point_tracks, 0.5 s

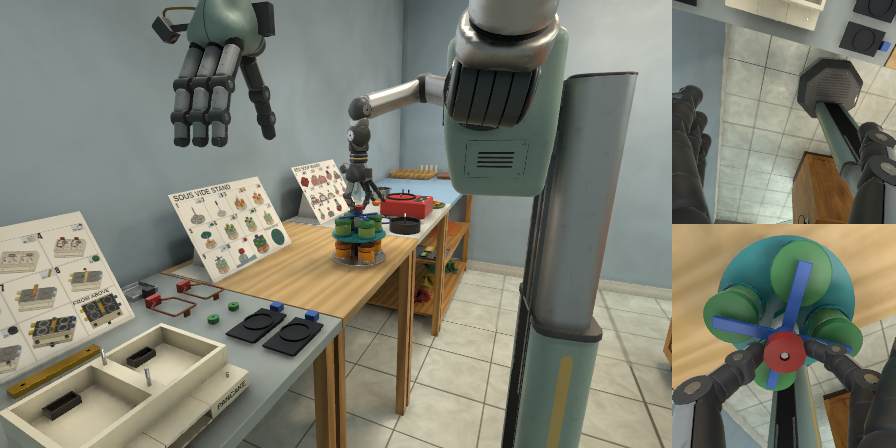R 76 -62 1230, 1 96 27, 76 -18 62, 31, tips 0 -25 145, 23 98 134, 0 24 147, -23 102 130. L -118 -115 441, 2 96 27, 30 -26 92, 126, tips 0 76 145, 23 -74 147, 0 -74 147, -23 -74 147. Base. Camera 466, -2 -96 -27
0: (357.5, 169.4, 1.198)
1: (351.7, 205.9, 1.214)
2: (362.6, 203.7, 1.246)
3: (0.000, -0.025, 0.145)
4: (0.023, 0.098, 0.134)
5: (0.000, 0.024, 0.147)
6: (-0.023, 0.102, 0.130)
10: (228.2, 18.8, 0.408)
11: (266.8, 127.3, 0.508)
12: (199.4, 130.3, 0.374)
13: (0.000, 0.076, 0.145)
14: (0.023, -0.074, 0.147)
15: (0.000, -0.074, 0.147)
16: (-0.023, -0.074, 0.147)
base: (0.000, 0.000, 0.000)

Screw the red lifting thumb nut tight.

0: (357.6, 169.5, 1.199)
1: (352.5, 205.1, 1.228)
2: (362.4, 204.7, 1.233)
3: (0.000, -0.004, 0.137)
4: (0.023, 0.089, 0.140)
5: (0.000, -0.008, 0.133)
6: (-0.023, 0.090, 0.140)
10: (228.4, 18.7, 0.409)
11: (267.0, 127.2, 0.508)
12: (199.7, 130.2, 0.374)
